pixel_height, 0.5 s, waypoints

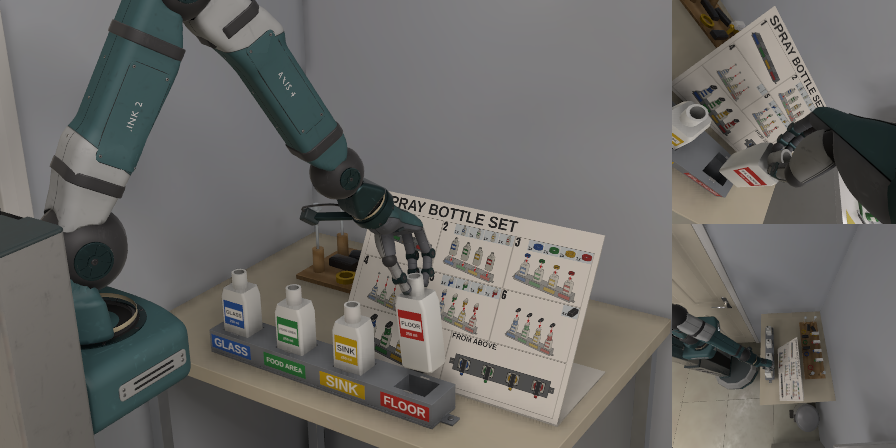R 90 666 1403, 23 96 -17, 63 -1 78, 16, tips 15 29 124, 24 58 125, 6 62 126. Base. Camera 889, -1 38 93, 100 4 0

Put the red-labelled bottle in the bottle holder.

R413293204500502501485t501521493i498493498m499489495 B500500500
